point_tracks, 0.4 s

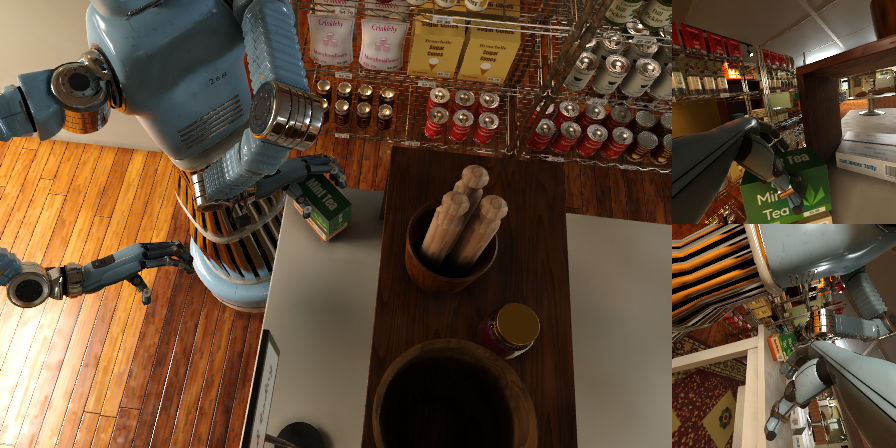R -349 117 1085, 45 66 60, 73 -66 18, 86, tips 16 38 127, 25 140 127, 7 141 127, -11 141 122, -28 144 107. L -31 -58 1158, 50 58 64, -74 67 -3, 83, tips 16 -40 128, 25 -140 128, 7 -138 128, -11 -139 122, -27 -139 107. Camera 1157, 0 -41 -91
0: (123.5, 242.7, 1.013)
1: (143.0, 298.2, 1.076)
2: (184.2, 263.0, 1.095)
3: (0.016, 0.038, 0.127)
4: (0.025, 0.140, 0.127)
5: (0.007, 0.141, 0.127)
6: (-0.011, 0.141, 0.122)
7: (-0.028, 0.144, 0.107)
10: (290.0, 160.2, 1.081)
11: (303.3, 212.3, 1.156)
12: (338.1, 180.5, 1.159)
13: (0.016, -0.040, 0.128)
14: (0.025, -0.140, 0.128)
15: (0.007, -0.138, 0.128)
16: (-0.011, -0.139, 0.122)
17: (-0.027, -0.139, 0.107)

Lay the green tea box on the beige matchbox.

0: (123.5, 242.6, 1.013)
1: (143.0, 298.2, 1.076)
2: (184.3, 262.9, 1.095)
3: (0.016, 0.037, 0.127)
10: (287.6, 154.6, 1.070)
11: (300.8, 207.9, 1.145)
12: (336.8, 175.0, 1.148)
13: (0.016, -0.037, 0.127)
14: (0.025, -0.141, 0.127)
15: (0.006, -0.141, 0.128)
16: (-0.011, -0.142, 0.122)
17: (-0.027, -0.144, 0.106)
